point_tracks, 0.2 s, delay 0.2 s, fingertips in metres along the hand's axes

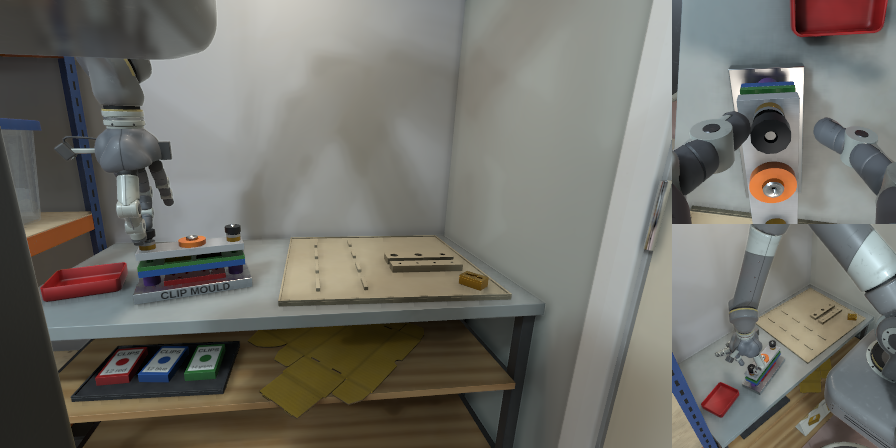R -361 2 617, -3 94 33, -31 -32 89, 48, tips 0 -38 176, 30 125 157, 0 33 178, -30 124 157. Camera 292, 1 -97 -25
0: (130.2, 159.0, 0.578)
1: (137.4, 230.1, 0.587)
2: (145.0, 218.3, 0.648)
3 thumb: (0.000, -0.038, 0.176)
4 index: (0.030, 0.125, 0.157)
5 middle: (0.000, 0.033, 0.178)
6 ring: (-0.030, 0.124, 0.157)

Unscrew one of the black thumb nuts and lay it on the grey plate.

0: (133.7, 157.9, 0.579)
1: (139.8, 228.9, 0.582)
2: (147.3, 219.4, 0.642)
3 thumb: (0.000, -0.036, 0.176)
4 index: (0.030, 0.124, 0.157)
6 ring: (-0.030, 0.124, 0.158)
